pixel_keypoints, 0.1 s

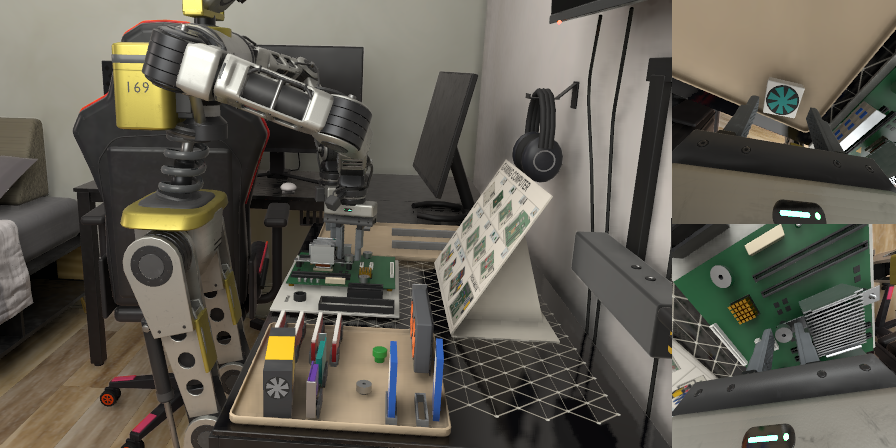R 30 67 1401, -3 97 25, -96 -9 26, 29. L -10 14 1615, -2 97 24, 17 24 -95, 67. Base. Camera 1228, 2 -97 -25

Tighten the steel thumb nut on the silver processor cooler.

R514465500523545500502541500 L496439500 B500500500
